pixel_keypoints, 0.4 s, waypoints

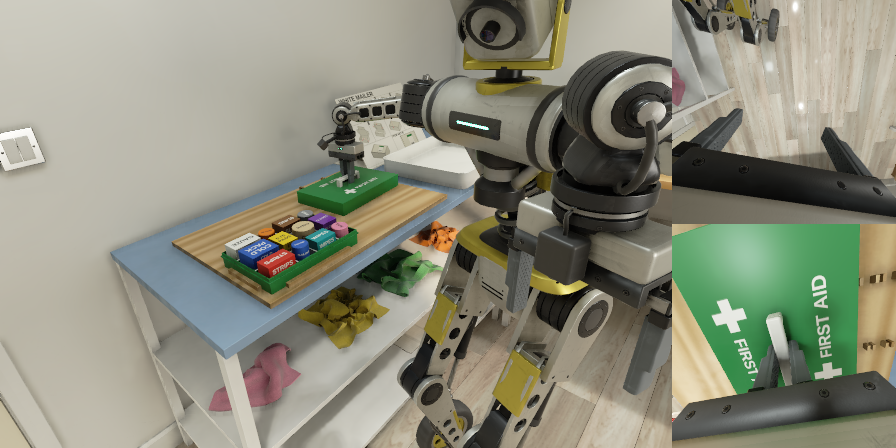R 40 -148 1313, 9 89 44, -75 -23 62, 15. L 216 100 372, 9 89 44, 44 36 -82, 110. Base. Camera 519, -9 -89 -44

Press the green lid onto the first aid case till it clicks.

R505334466511392471506391464 L757486500 B500500500
